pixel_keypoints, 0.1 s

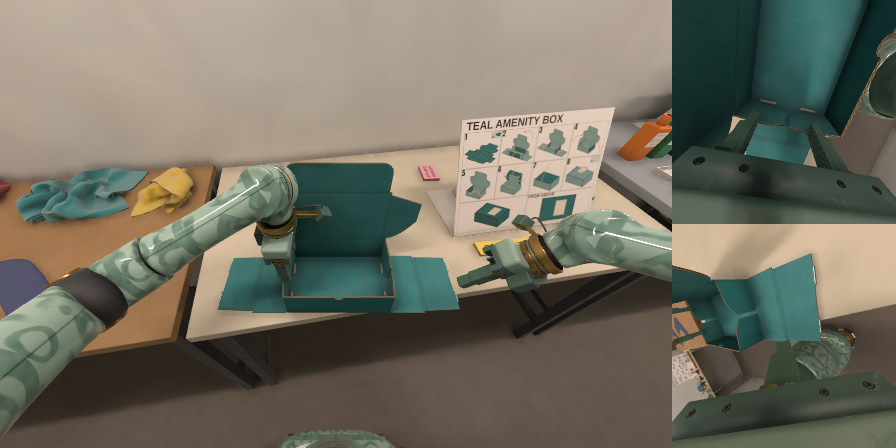R 263 117 515, -59 47 66, 81 37 46, 0. L -105 81 555, 1 65 76, -1 76 -65, 69. Base. Head 0 49. Camera 1334, 0 -66 -75

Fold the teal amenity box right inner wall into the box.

R714565564647596531651600532 L442504513449585505454530513 B500500500
